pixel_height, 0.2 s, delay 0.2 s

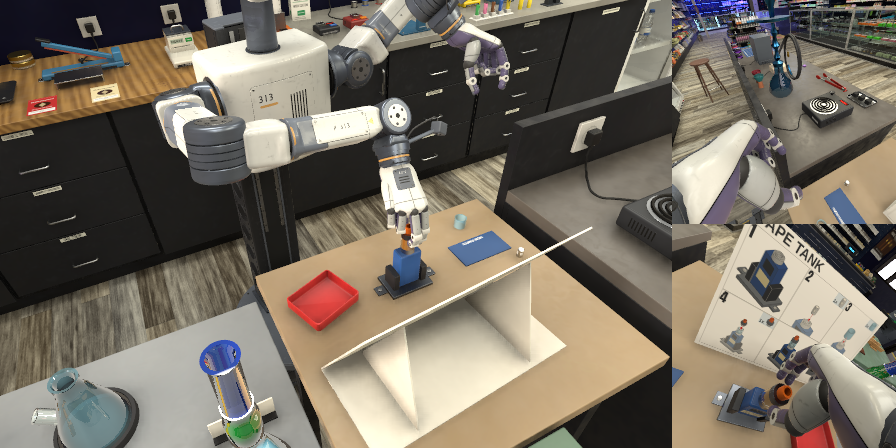R 123 596 686, 1 100 0, 26 0 -97, 36, tips 15 21 124, 24 72 125, 6 73 126, -10 41 66, -21 39 59. L 312 413 946, 15 87 -48, -95 0 -30, 31, tips 15 -15 125, 15 -79 125, 6 -43 75, -10 -40 66, -21 -39 60. Base. Camera 743, -3 64 77, 100 4 0

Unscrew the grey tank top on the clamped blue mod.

R408230147501590501499t500500500i500500500m500500500l500500500 L487085330500500500499t500501500i500500500m500500500r500500500l500500500 B500500500
